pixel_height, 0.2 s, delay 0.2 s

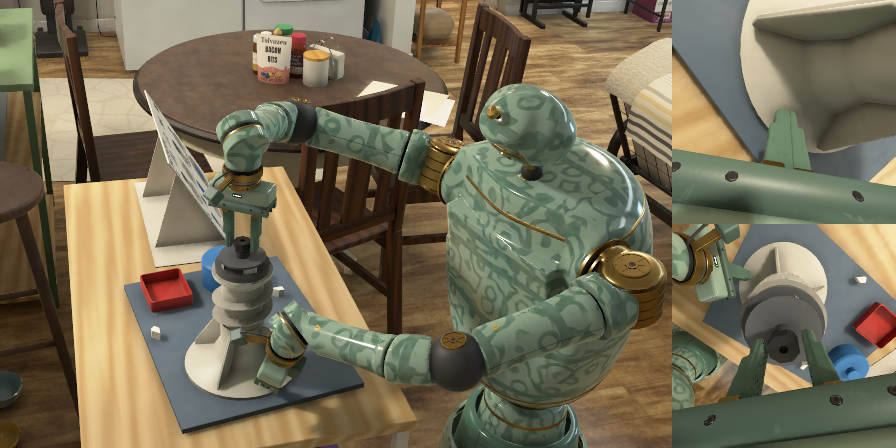R -124 836 1342, -1 100 0, -96 -1 29, 37. L -69 1089 1258, -24 89 38, 31 -30 90, 0. Base. Camera 1126, 3 51 86, 100 -5 0

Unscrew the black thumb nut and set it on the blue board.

R241241290500499500489 L267382032500500499500 B500500500
